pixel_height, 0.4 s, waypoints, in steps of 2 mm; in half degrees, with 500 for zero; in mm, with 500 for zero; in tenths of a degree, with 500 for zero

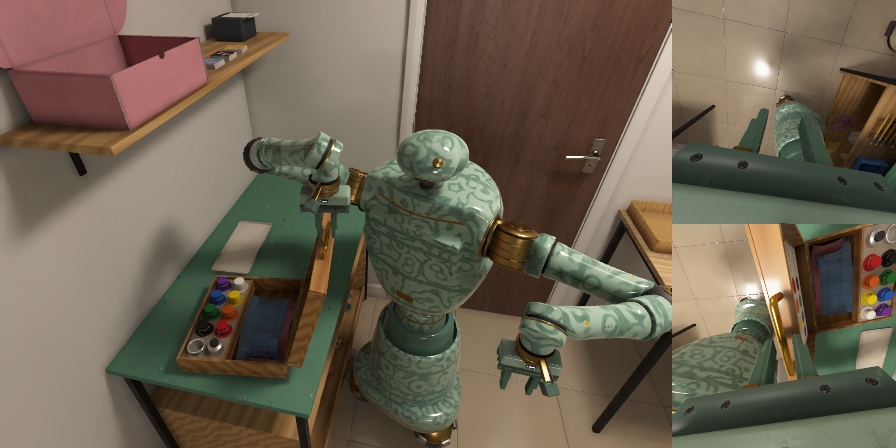R -35 580 742, 0 100 1, -100 0 8, 23. L 376 803 468, 0 100 0, -96 0 27, 41. Base. Camera 1750, -1 60 80, 100 2 0

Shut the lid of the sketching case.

R326235578500500501500 L515384474 B500500500
